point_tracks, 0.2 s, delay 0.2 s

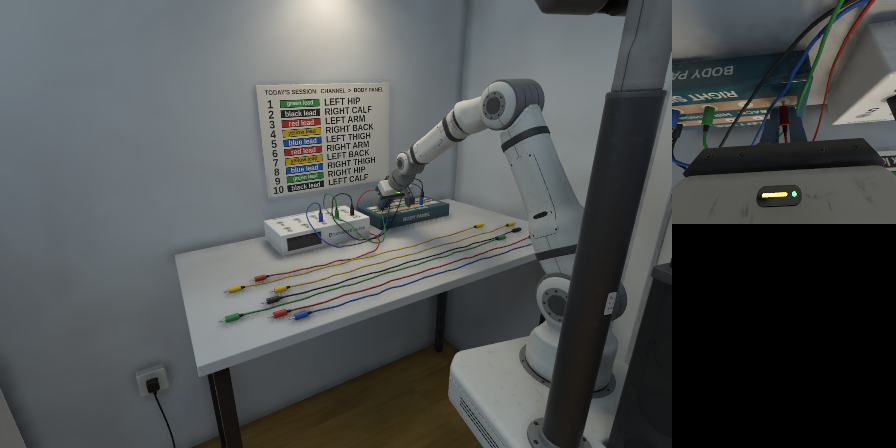R 169 -67 1249, -26 53 81, -90 18 -40, 13. Base. Camera 427, -4 -95 -32
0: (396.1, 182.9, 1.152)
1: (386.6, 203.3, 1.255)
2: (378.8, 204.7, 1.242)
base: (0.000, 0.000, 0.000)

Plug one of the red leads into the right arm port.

0: (396.2, 188.2, 1.157)
1: (385.3, 208.5, 1.258)
2: (380.6, 209.5, 1.250)
